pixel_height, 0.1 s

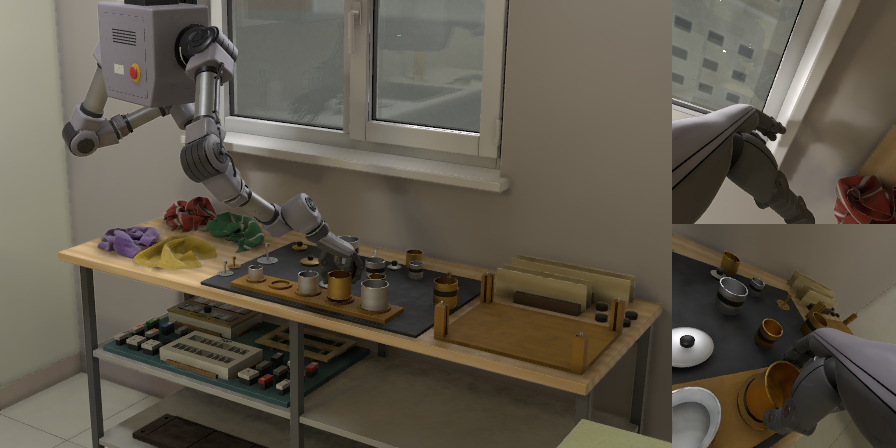R 13 884 2475, 0 100 1, 98 0 19, 56, tips 15 12 124, 24 83 125, 5 83 125, -12 43 56, -28 40 51. L -421 685 3200, -21 81 56, -65 31 -69, 96, tips 15 12 123, 26 -105 124, 5 -106 125, -16 -106 122, -40 -102 103. Base. Camera 970, 0 28 96, 100 -1 0

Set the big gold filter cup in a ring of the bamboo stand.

R338280078500500500485t502523496i499488499m500488498r500500500l500499501 L205145285 B500500500
